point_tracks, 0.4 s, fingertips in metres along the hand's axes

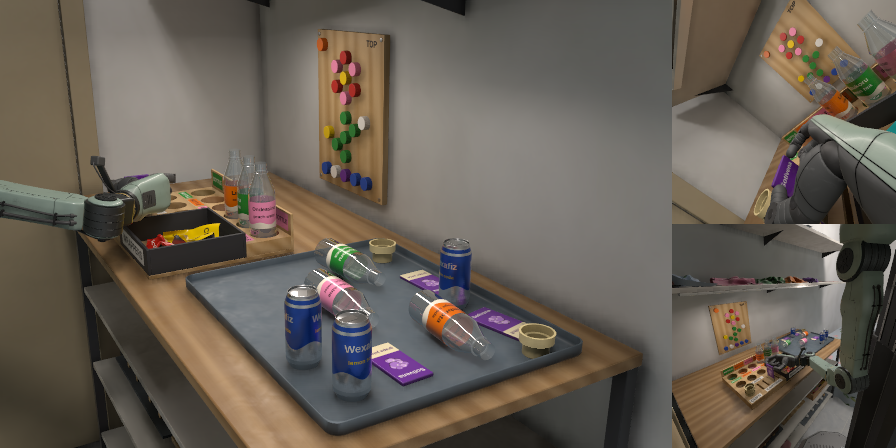R -438 -95 1595, -50 -19 85, 87 -15 47, 30, tips 21 23 130, 22 89 130, 8 54 76, -13 52 68. Base. Camera 523, 0 -95 -31
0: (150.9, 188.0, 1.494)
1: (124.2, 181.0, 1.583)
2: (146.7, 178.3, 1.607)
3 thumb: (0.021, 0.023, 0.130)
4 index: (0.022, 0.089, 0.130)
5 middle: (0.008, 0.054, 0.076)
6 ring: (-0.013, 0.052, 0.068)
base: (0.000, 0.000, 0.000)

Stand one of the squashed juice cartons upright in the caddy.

0: (151.3, 193.0, 1.497)
1: (128.0, 185.3, 1.590)
2: (143.7, 183.4, 1.607)
3 thumb: (0.021, 0.026, 0.129)
4 index: (0.022, 0.086, 0.130)
6 ring: (-0.013, 0.051, 0.069)
